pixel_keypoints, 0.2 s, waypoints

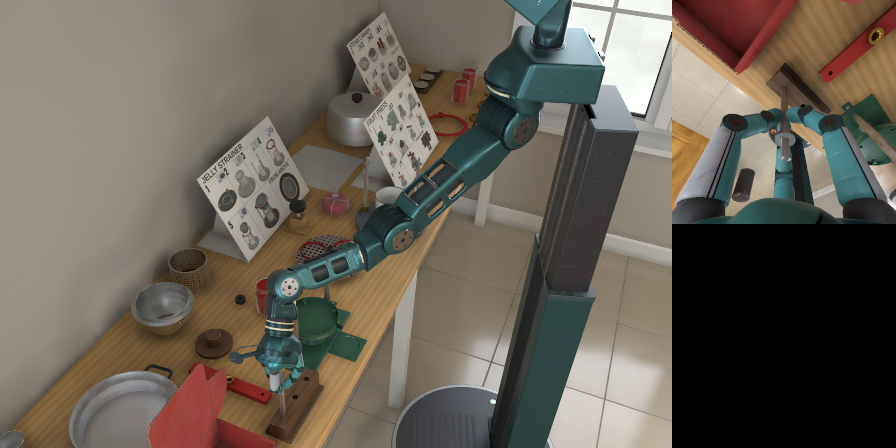R -121 353 1471, -1 79 61, 18 -60 78, 6, tips 0 -10 152, 10 6 152, -10 6 152. Base. Camera 2144, 0 -79 -61

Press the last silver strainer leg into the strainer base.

R442682499442747496447726503t500522485i471483476m528484477 B500500500
